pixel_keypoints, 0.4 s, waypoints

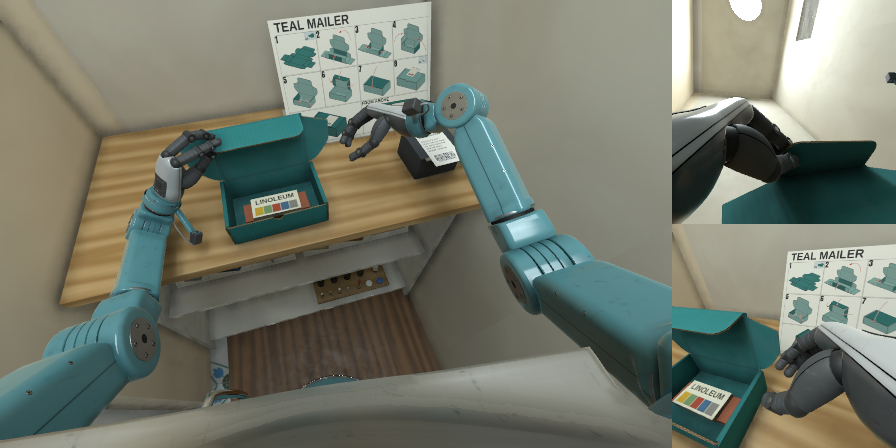R 31 -162 596, -67 57 47, -31 -79 53, 34, tips 15 22 125, 21 71 126, 4 71 125. L -232 -151 536, 67 -68 30, -6 36 93, 0, tips 16 -40 123, 22 -52 126, 3 -51 125. Base. Head -8 57. Camera 1396, 0 -55 -83

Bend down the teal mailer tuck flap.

R557319502517395504509373499t500501500i500500500m500500500 L325442518379386509377377508t501469484i496529483m502511494 B500500500 E501500
